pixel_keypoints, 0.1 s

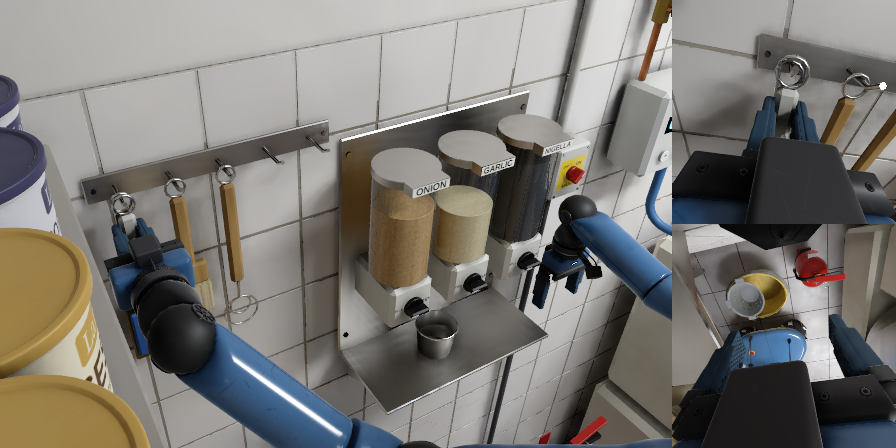R 500 159 1402, 0 82 58, 87 -28 41, 94. L -276 14 830, -49 -50 71, 87 -28 40, 21. Camera 1947, 0 -82 -58

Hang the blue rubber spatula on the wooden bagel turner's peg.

R728541500 L319585512302507505286513515
